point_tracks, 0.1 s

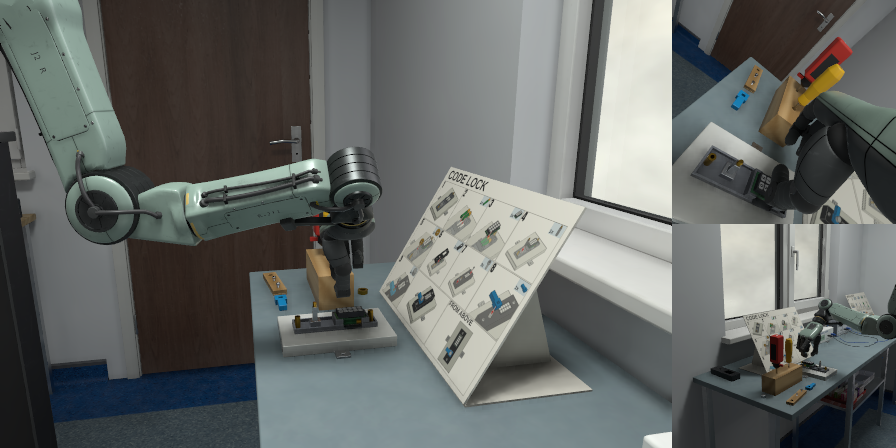R 7 111 889, 7 93 36, -11 -35 93, 19, tips 22 30 128, 23 83 130, 8 52 89, -13 48 80. Base. Camera 398, -1 -97 -24
0: (334.3, 222.3, 0.847)
1: (340.2, 290.9, 0.871)
2: (337.6, 280.7, 0.908)
3: (0.022, 0.030, 0.128)
4: (0.023, 0.083, 0.130)
5: (0.008, 0.052, 0.089)
6: (-0.013, 0.048, 0.080)
base: (0.000, 0.000, 0.000)

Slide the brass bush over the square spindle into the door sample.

0: (351.0, 215.8, 0.888)
1: (358.6, 280.7, 0.915)
2: (354.8, 271.0, 0.951)
3: (0.022, 0.029, 0.128)
4: (0.023, 0.082, 0.130)
